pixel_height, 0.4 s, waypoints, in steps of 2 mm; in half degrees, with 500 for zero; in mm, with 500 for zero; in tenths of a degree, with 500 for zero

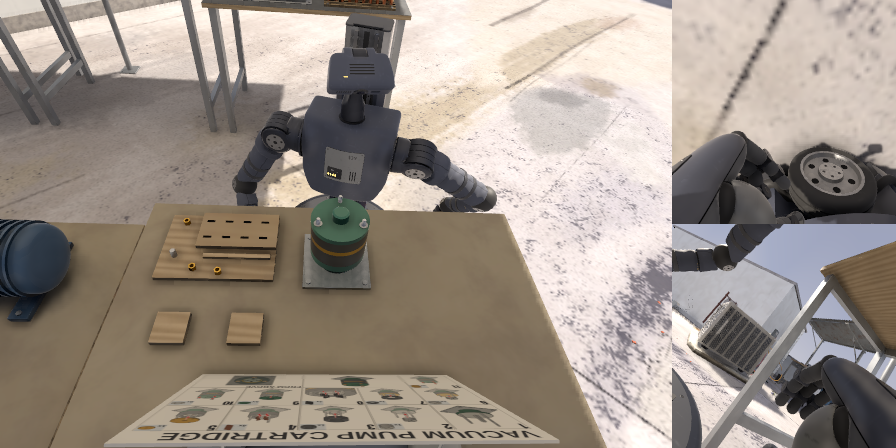R 8 1146 743, 74 65 -21, 62 -76 -17, 38, tips 15 20 125, 21 73 125, 4 73 125, -12 74 122, -27 76 109. L 438 1286 1052, -84 33 -43, -28 -94 -17, 13, tips 15 -27 124, 15 -67 125, 6 -43 74, -10 -40 66, -22 -39 60. Base. Camera 1490, 5 75 66, 100 -6 0

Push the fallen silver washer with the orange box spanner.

R318277172500500500499t500501500i500500500m500499500r500499501l500499500 L419255112503437505501t500501500i500499499m500500500r500500500l500500500 B500500501
